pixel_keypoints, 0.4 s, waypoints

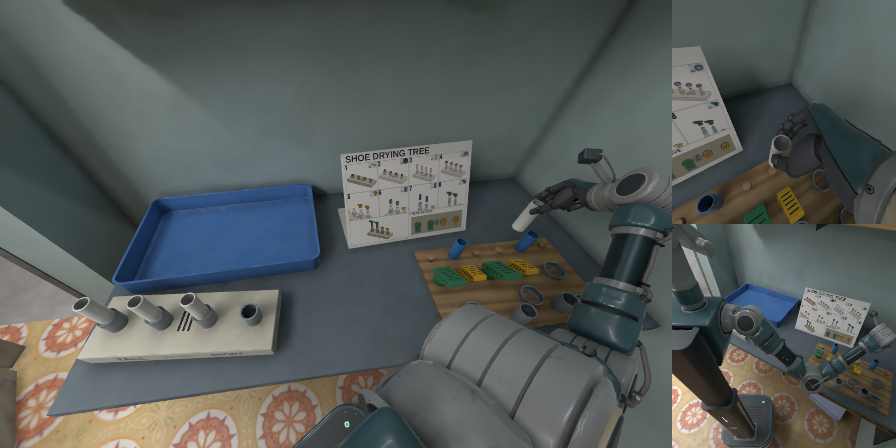R 526 -47 632, -34 39 86, 64 -57 52, 25, tips 15 25 124, 23 65 126, 6 66 125, -10 42 56, -22 42 51. Base. Head -37 48. Camera 1475, 0 -67 -75

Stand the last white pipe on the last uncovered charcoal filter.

R694437503644484484643471477t502513497i499492498m500495498r500500501l501500501
